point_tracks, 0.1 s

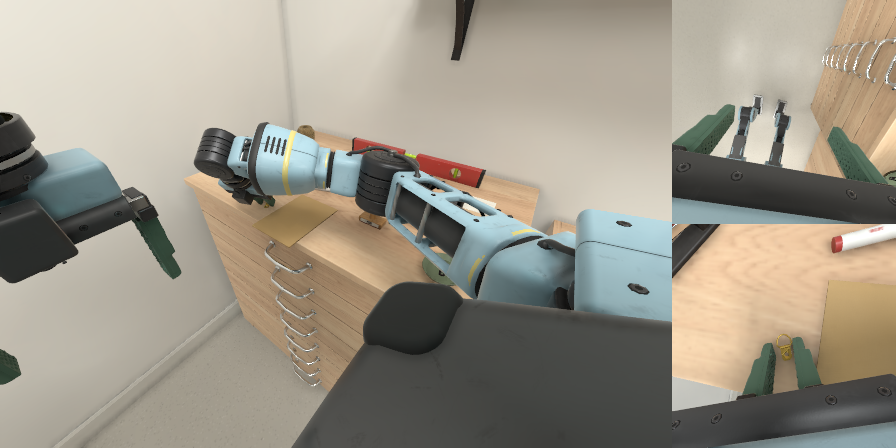R -184 -61 662, 15 32 93, 96 17 -22, 22. L -207 71 220, 0 79 62, 60 -49 63, 110. Camera 378, 0 -79 -62
0: (241.7, 176.9, 0.550)
1: (257.4, 198.2, 0.666)
2: (271.8, 200.7, 0.657)
10: (-23.9, 183.2, 0.146)
11: (172.0, 261.3, 0.261)
12: (-12.7, 369.0, 0.180)

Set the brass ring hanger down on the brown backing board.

0: (244.7, 170.4, 0.554)
1: (257.4, 198.1, 0.665)
2: (271.9, 200.6, 0.656)
10: (-23.9, 183.3, 0.146)
11: (172.0, 261.3, 0.261)
12: (-12.9, 369.1, 0.179)
